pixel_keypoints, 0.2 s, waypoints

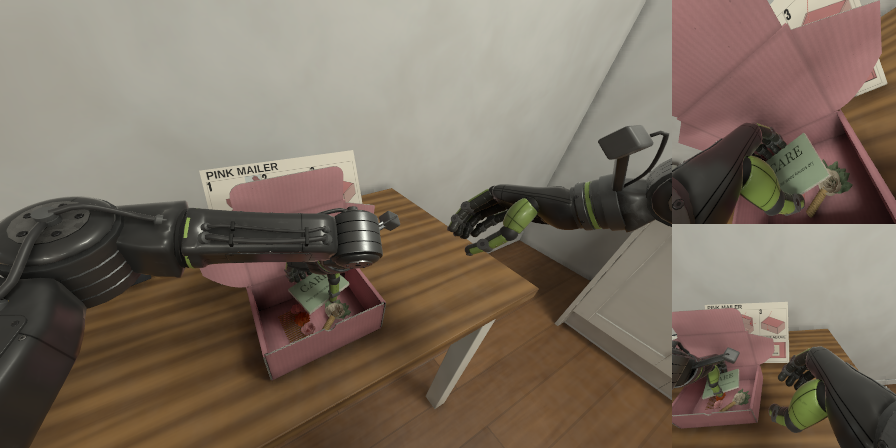R 208 21 401, -64 64 43, -10 -62 78, 34, tips 15 22 125, 21 71 126, 4 72 125, -12 72 122, -27 74 109. L -35 123 515, -2 80 59, 65 46 -60, 70, tips 15 -4 125, 21 -89 125, 4 -89 126, -13 -87 122, -27 -85 110. Base. Camera 1333, 0 -82 -58

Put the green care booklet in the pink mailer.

R700439500635533505620503496t500500500i500500500m500500500r500500500l500500500 L481543544494620549473587528t500489500i500505501m500503500r500501500l500499500 B500500500
